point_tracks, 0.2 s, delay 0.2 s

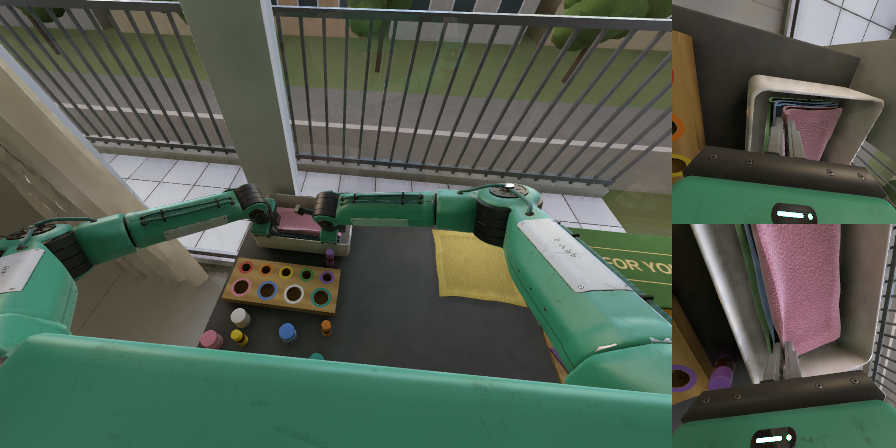R -12 34 816, 4 34 94, 13 -93 34, 4. L -211 15 833, 5 35 94, 13 -93 34, 4. Base. Head 5 52. Camera 722, 0 -61 -79
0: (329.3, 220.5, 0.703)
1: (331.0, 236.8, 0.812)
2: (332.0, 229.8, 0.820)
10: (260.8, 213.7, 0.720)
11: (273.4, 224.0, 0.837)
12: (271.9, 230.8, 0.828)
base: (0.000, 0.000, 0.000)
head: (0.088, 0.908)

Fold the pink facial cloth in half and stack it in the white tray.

0: (329.3, 220.4, 0.703)
1: (330.7, 238.7, 0.809)
2: (332.2, 227.8, 0.822)
10: (260.5, 213.6, 0.720)
11: (273.6, 222.0, 0.838)
12: (271.2, 232.6, 0.825)
